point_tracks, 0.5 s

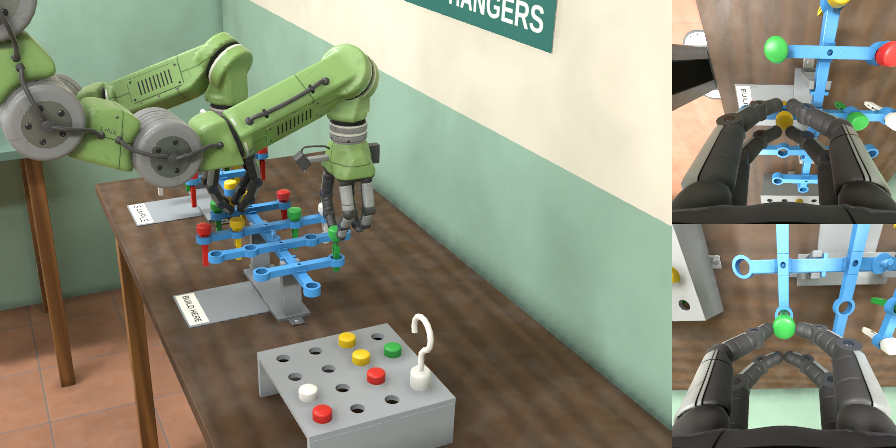R 18 2 1417, 0 91 41, -39 -38 84, 20, tips 18 -17 147, 18 19 147, -18 7 144, -18 -9 144. L -183 -39 1530, 1 91 41, 92 -16 35, 3, tips 18 9 147, 18 -9 147, -18 -10 147, -18 10 147. Base. Camera 1584, 0 -91 -41
0: (347.0, 155.1, 1.367)
1: (351.3, 228.8, 1.400)
2: (341.4, 219.5, 1.434)
3: (0.018, -0.017, 0.147)
4: (0.018, 0.019, 0.147)
5: (-0.018, 0.007, 0.144)
6: (-0.018, -0.009, 0.144)
10: (227.7, 136.5, 1.481)
11: (237.8, 200.1, 1.534)
12: (225.4, 202.1, 1.526)
13: (0.018, 0.009, 0.147)
14: (0.018, -0.009, 0.147)
15: (-0.018, -0.010, 0.147)
16: (-0.018, 0.010, 0.147)
base: (0.000, 0.000, 0.000)

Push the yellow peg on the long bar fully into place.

0: (347.2, 175.2, 1.381)
1: (349.7, 245.8, 1.421)
2: (343.7, 239.9, 1.441)
3: (0.018, -0.011, 0.145)
4: (0.018, 0.008, 0.143)
10: (228.4, 143.9, 1.487)
11: (238.5, 207.0, 1.540)
12: (226.2, 209.0, 1.532)
15: (-0.018, -0.009, 0.147)
